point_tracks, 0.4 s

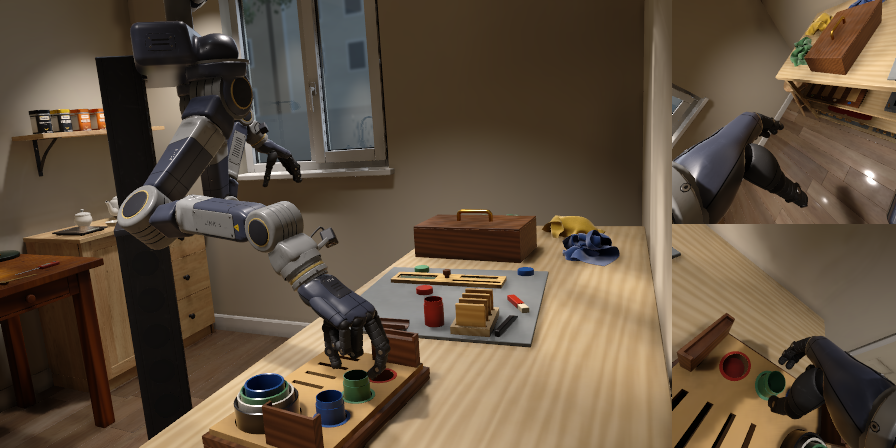R 29 206 825, 9 98 17, 83 2 -55, 51, tips 14 14 124, 24 79 125, 7 80 126, -10 39 65, -22 39 59. L -170 -136 1766, 8 98 18, -84 17 -52, 96, tips 15 12 123, 21 -106 124, 4 -106 125, -13 -107 122, -28 -104 102. Base. Camera 432, -9 -98 -18
0: (347.5, 284.2, 0.805)
1: (334.6, 358.6, 0.845)
2: (375.2, 366.2, 0.806)
3: (0.014, 0.014, 0.124)
4: (0.024, 0.079, 0.125)
5: (0.007, 0.080, 0.126)
6: (-0.010, 0.039, 0.065)
7: (-0.022, 0.039, 0.059)
10: (277.4, 141.8, 1.745)
11: (264.7, 182.4, 1.736)
12: (297.4, 177.7, 1.796)
13: (0.015, 0.012, 0.123)
14: (0.021, -0.106, 0.124)
15: (0.004, -0.106, 0.125)
16: (-0.013, -0.107, 0.122)
17: (-0.028, -0.104, 0.102)
base: (0.000, 0.000, 0.000)

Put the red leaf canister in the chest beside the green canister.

0: (344.6, 255.8, 0.797)
1: (331.7, 332.3, 0.837)
2: (372.7, 338.7, 0.798)
3: (0.015, 0.014, 0.124)
6: (-0.010, 0.040, 0.065)
7: (-0.021, 0.039, 0.060)
10: (277.4, 141.8, 1.745)
11: (264.7, 182.4, 1.736)
12: (297.3, 177.7, 1.796)
